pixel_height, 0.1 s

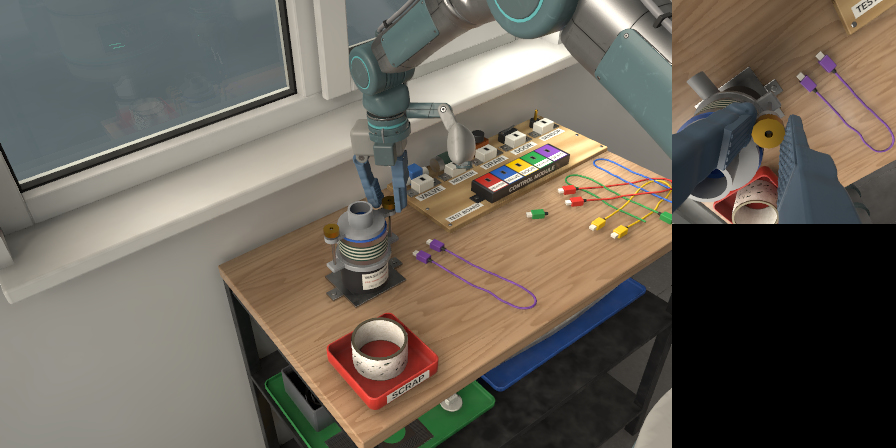R 55 634 871, 7 100 -2, 95 -7 -29, 25. Camera 783, -5 61 79, 100 8 0

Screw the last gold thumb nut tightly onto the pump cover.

R396201150500513501475
